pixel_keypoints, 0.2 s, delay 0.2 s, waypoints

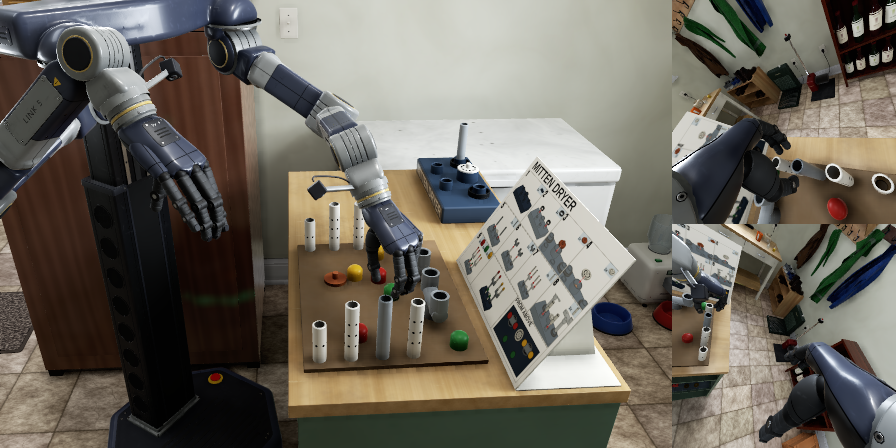R -205 -13 826, -1 88 48, 86 26 -45, 96, tips 15 -12 123, 21 106 124, 4 106 125, -13 107 122, -28 104 102. L 89 100 1033, -1 88 48, -64 -38 67, 40, tips 15 -20 124, 24 -74 125, 7 -75 126, -10 -40 66, -21 -39 59. Base. Camera 756, 1 -88 -48

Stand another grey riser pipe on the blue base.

R341361501321469500383500500 L553504507538585504560605508t501495499i499502500m500503500r500500500l501500500 B500501500
